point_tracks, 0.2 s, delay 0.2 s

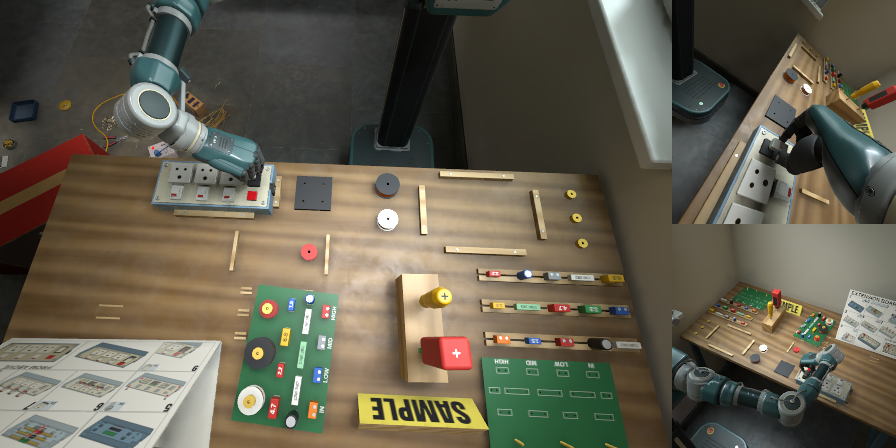R -185 -114 659, 3 33 94, 100 7 -5, 4, tips 15 34 124, 16 61 125, 6 45 62, -10 43 56, -22 42 50. Base. Camera 667, 1 -33 -95
0: (229.4, 136.1, 0.546)
1: (243.4, 169.4, 0.660)
2: (254.5, 170.1, 0.658)
3: (0.015, 0.034, 0.124)
4: (0.016, 0.061, 0.125)
5: (0.006, 0.045, 0.062)
6: (-0.010, 0.043, 0.056)
7: (-0.022, 0.042, 0.050)
base: (0.000, 0.000, 0.000)

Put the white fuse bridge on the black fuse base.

0: (229.9, 137.7, 0.549)
1: (245.0, 170.7, 0.663)
2: (254.1, 171.2, 0.662)
3: (0.017, 0.050, 0.119)
4: (0.018, 0.046, 0.119)
6: (-0.010, 0.044, 0.056)
